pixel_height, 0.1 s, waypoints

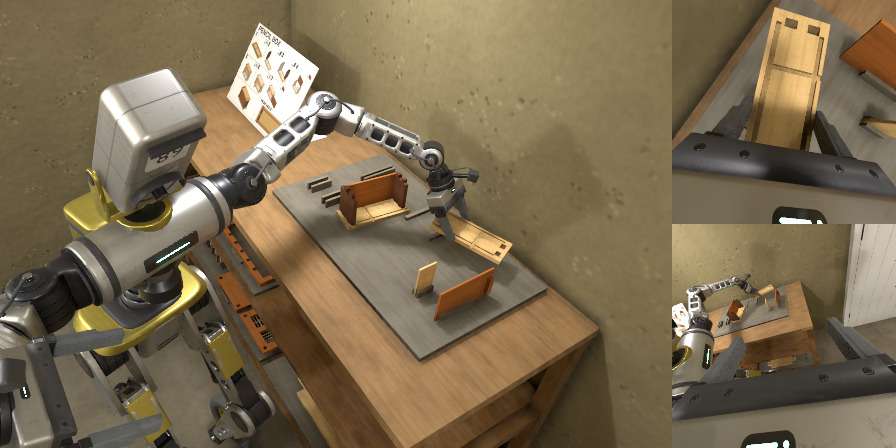R -203 532 342, 75 37 55, 55 11 -83, 110. L 361 917 1067, 43 85 -29, -59 3 -81, 79. Base. Camera 1014, 3 65 76, 100 -5 0

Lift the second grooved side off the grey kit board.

R128378482 L463225113500497499490 B500500500
